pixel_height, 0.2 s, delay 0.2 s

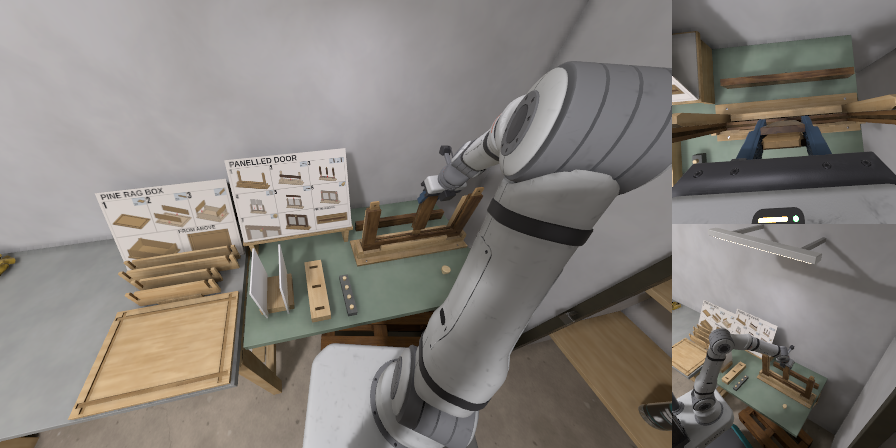R 311 494 575, -8 91 41, 98 0 19, 45. Base. Camera 766, 0 73 68, 100 0 0

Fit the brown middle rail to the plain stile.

R425199261500500500490
